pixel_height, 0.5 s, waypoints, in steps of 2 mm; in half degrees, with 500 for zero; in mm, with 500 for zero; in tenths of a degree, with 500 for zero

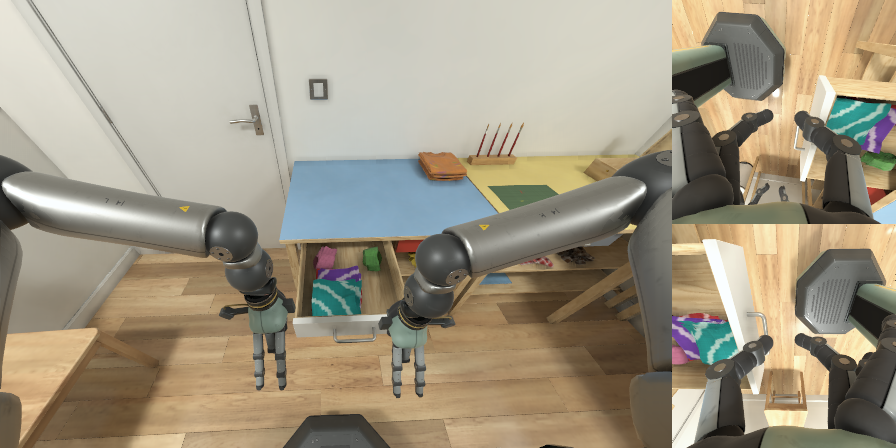R 138 574 198, -6 100 2, 10 3 -99, 25, tips 0 -22 145, 23 102 129, 0 20 147, -23 99 132. L -129 553 203, 9 99 -11, -2 11 99, 24, tips 0 22 145, 23 -100 131, 0 -20 147, -23 -102 129. Base. Camera 1409, 0 69 73, 100 0 0

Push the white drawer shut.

R378339407525436483501t500500500i500500500m500500500r500504496 L280334428500500500499t500500500i500497497m500500500r500500500
